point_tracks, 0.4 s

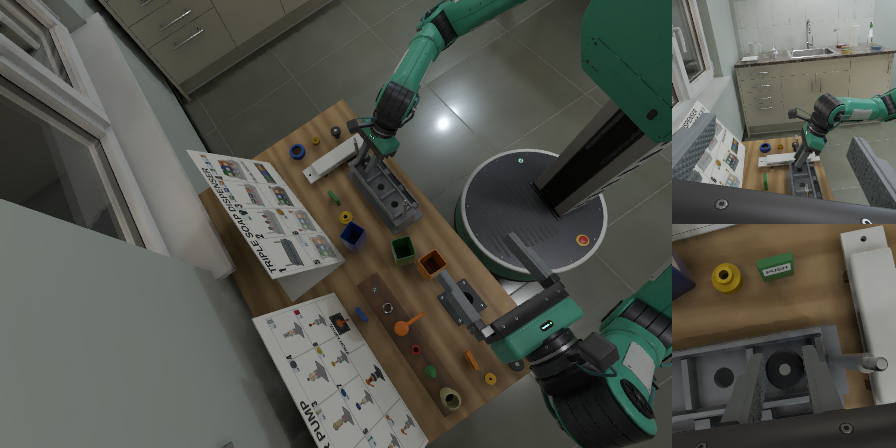R 82 -170 947, -26 53 81, -53 -77 34, 30. L 201 51 473, -48 -77 42, 88 -41 25, 110. Camera 958, -17 -31 -94
0: (380.4, 129.4, 0.851)
1: (369.7, 168.5, 0.939)
2: (359.6, 155.6, 0.956)
10: (542.8, 338.9, 0.424)
11: (514.3, 240.2, 0.490)
12: (442.1, 281.2, 0.457)

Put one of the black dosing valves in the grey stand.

0: (381.0, 134.5, 0.873)
1: (369.6, 170.9, 0.963)
2: (361.5, 160.7, 0.977)
10: (542.7, 338.9, 0.424)
11: (514.2, 240.2, 0.490)
12: (442.0, 281.2, 0.457)
